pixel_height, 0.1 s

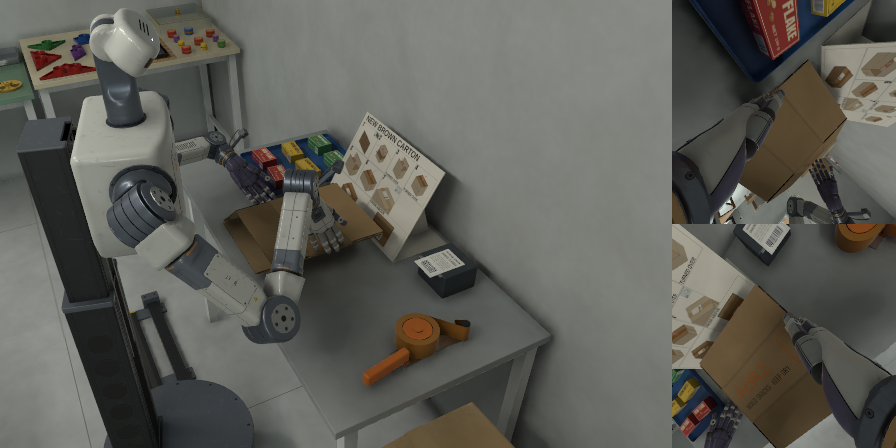R -50 941 1323, -22 52 82, 55 76 -33, 30, tips 56 104 74, 26 143 97, 6 155 101, -17 146 96, -39 120 88. L -225 1039 1647, 62 -25 -75, -39 -92 -1, 31, tips 56 -104 74, 27 -145 95, 5 -155 100, -18 -146 95, -39 -121 88. Base. Camera 1154, 0 59 80, 100 0 0

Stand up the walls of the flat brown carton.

R307200231489498495485t500500500i500500500m496487514r499491510l500502497 L267184114492502497497t501501500i500502501m492506507r496506507l500498497 B500500500
